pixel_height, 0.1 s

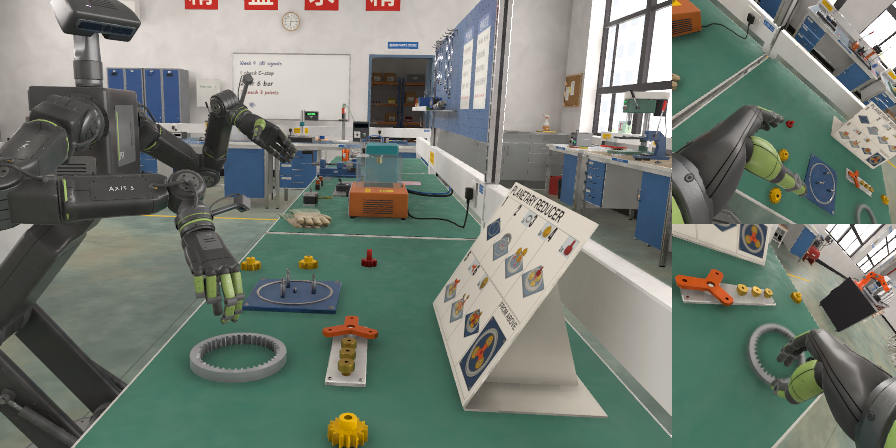R -184 338 904, 4 100 -4, 58 -6 -81, 30, tips 15 25 124, 23 69 126, 7 70 125, -10 40 66, -22 39 60. L -163 97 1534, 33 44 -83, -80 -33 -49, 96, tips 15 12 123, 21 -106 124, 4 -106 125, -13 -107 122, -28 -104 102. Base. Camera 399, 0 20 98, 100 -2 0

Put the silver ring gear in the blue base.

R223310061500500500501t501499501i501500501m500500500r500500499l500500500 L274144302500500500500
